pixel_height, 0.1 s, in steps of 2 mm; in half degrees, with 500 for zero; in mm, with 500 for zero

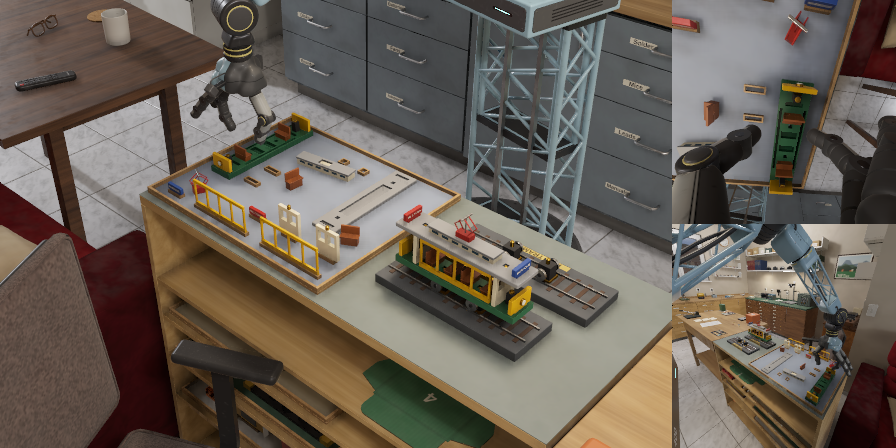R -219 992 1795, 0 100 5, -78 -4 63, 61, tips 0 -43 175, 30 121 160, 0 41 178, -30 120 161. Camera 1957, -1 57 82, 100 2 0

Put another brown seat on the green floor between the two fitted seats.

R253128486499467500501t500499500i500504497m500501500r500504497
